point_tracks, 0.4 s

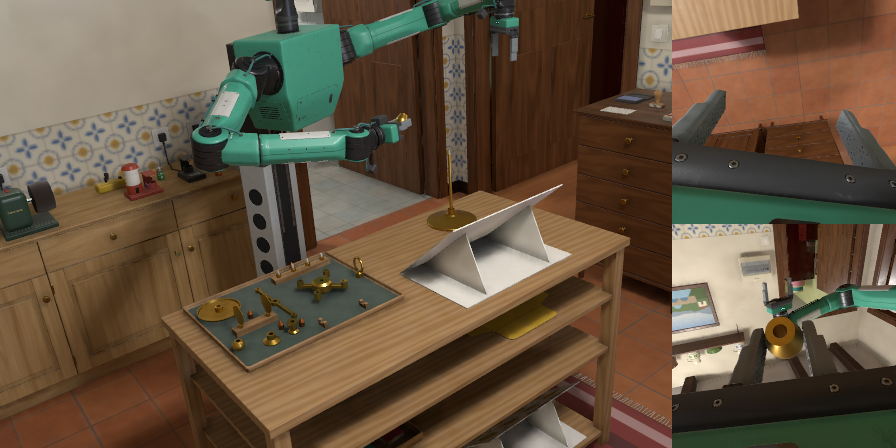R 182 -283 1857, 62 -37 69, -76 -8 64, 36. L 561 -566 2205, 10 91 40, -28 -36 89, 110. Base. Camera 902, -10 -91 -40
0: (375.0, 134.2, 1.774)
1: (408.0, 122.2, 1.839)
2: (391.7, 122.4, 1.875)
10: (503.1, 16.4, 2.157)
11: (493.4, 51.1, 2.263)
12: (513.1, 56.3, 2.147)
base: (0.000, 0.000, 0.000)

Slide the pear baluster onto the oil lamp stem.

0: (384.7, 127.3, 1.835)
1: (403.9, 124.3, 1.934)
2: (399.0, 128.6, 1.944)
10: (503.2, 16.4, 2.157)
11: (493.5, 51.1, 2.263)
12: (513.1, 56.3, 2.148)
